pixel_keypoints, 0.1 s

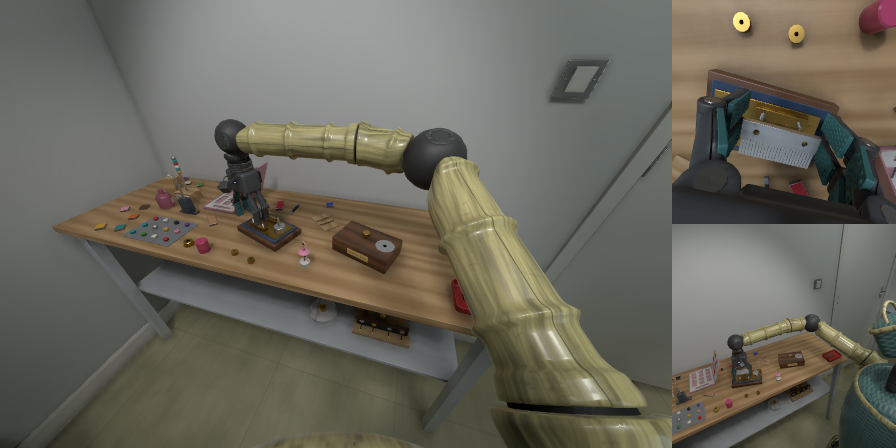R -263 -31 704, 0 82 57, -81 -34 48, 79. Head -2 35. Camera 468, 0 -82 -57

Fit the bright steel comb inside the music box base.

R408436507426495511409481505
